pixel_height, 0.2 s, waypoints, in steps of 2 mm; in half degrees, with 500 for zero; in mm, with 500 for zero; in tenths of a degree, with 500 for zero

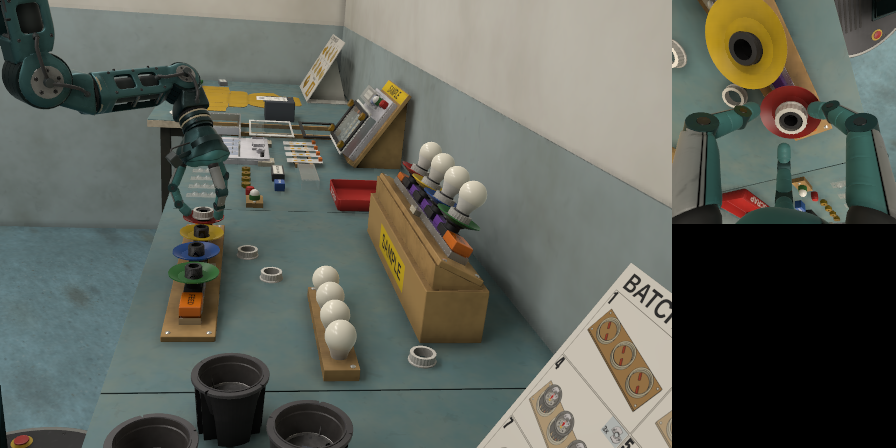R -220 438 1244, 10 100 1, -60 5 80, 64, tips 0 -40 152, 35 20 153, -35 20 153. Base. Camera 1318, 2 34 94, 100 -7 0

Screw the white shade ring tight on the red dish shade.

R211206440500500502500t500500501i500500500m500500500 B500500500
